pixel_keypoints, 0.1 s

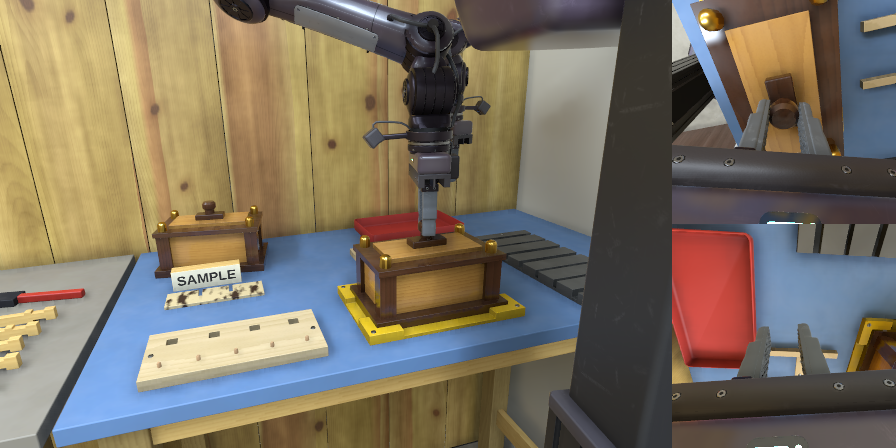R 247 -110 949, 4 96 29, 39 25 -88, 27. L 148 2 686, 4 96 29, 4 -29 96, 27. Base. Camera 351, -4 -96 -29

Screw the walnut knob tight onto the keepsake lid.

R610345500 L591391500593497490585506512 B500500500
